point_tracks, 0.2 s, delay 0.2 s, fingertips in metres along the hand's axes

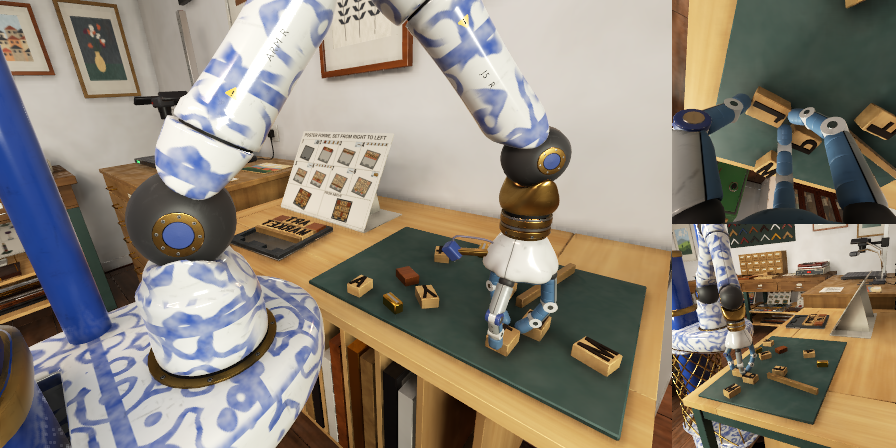R 266 150 487, 8 93 36, 74 -30 60, 36, tips 0 -50 147, 11 8 147, -12 8 147. Base. Camera 372, -7 -93 -36
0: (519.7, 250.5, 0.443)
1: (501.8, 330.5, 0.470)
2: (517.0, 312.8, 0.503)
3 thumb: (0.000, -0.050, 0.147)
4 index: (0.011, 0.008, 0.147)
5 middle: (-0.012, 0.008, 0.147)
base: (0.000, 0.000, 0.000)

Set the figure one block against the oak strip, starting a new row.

0: (520.2, 245.4, 0.440)
1: (504.3, 323.7, 0.471)
2: (515.5, 310.9, 0.496)
3 thumb: (0.000, -0.046, 0.146)
4 index: (0.010, 0.003, 0.148)
5 middle: (-0.012, 0.004, 0.147)
